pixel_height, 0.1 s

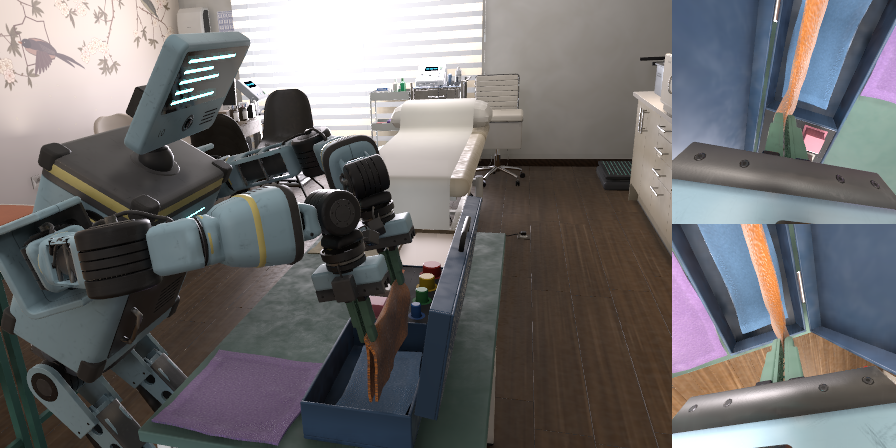R 21 464 822, 22 97 -7, 93 -23 -30, 4. L 87 463 1025, 23 97 -7, -93 24 29, 4. Base. Camera 654, -2 32 95, 100 7 0

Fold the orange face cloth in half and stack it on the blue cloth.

R377340177499500498496 L404284178500500498496 B500500500
